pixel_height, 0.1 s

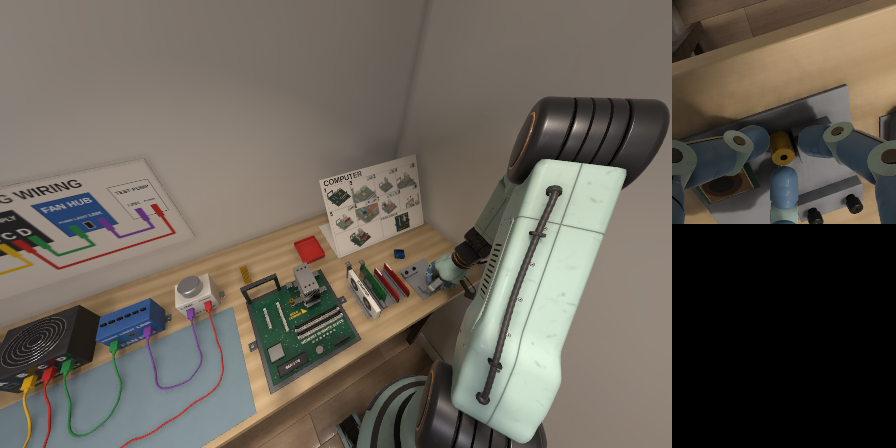R 322 671 391, -23 97 7, -93 -24 28, 22, tips 0 -19 146, 16 9 146, -16 9 147. Base. Camera 697, 0 70 71, 100 0 0

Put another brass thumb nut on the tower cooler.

R431283024500500500494t500505500i497498501m504497500 B500500500
